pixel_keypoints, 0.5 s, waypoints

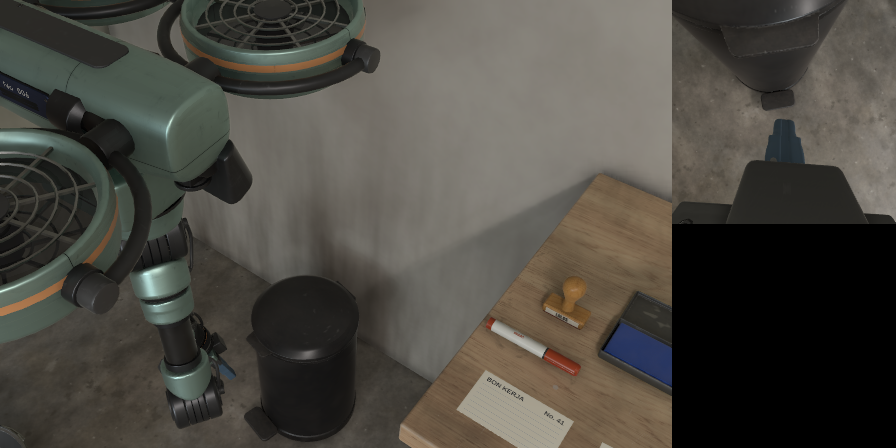R -237 332 1666, 34 56 76, 41 64 -65, 0. Camera 1720, 1 -71 -70

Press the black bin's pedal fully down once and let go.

R375734552
